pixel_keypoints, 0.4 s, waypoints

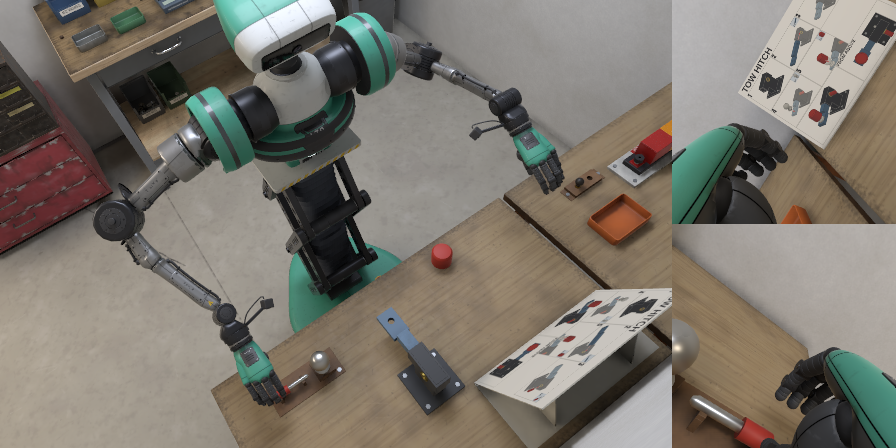R -145 400 1248, 33 77 55, 44 39 -81, 37, tips 15 21 124, 21 73 125, 4 73 125, -12 74 122, -27 76 109. L 528 -115 1327, 48 64 60, -20 -59 78, 75, tips 15 -2 124, 21 -91 125, 4 -92 125, -12 -92 122, -27 -90 109. Base. Camera 2166, -13 -54 -83

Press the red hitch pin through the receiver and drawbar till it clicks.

R425700510441735507448754512t500503500i500496500m500496500r500495500l500495500 L689382500692420498709446502i500500500m500500500r500500500l500496498 B500500500
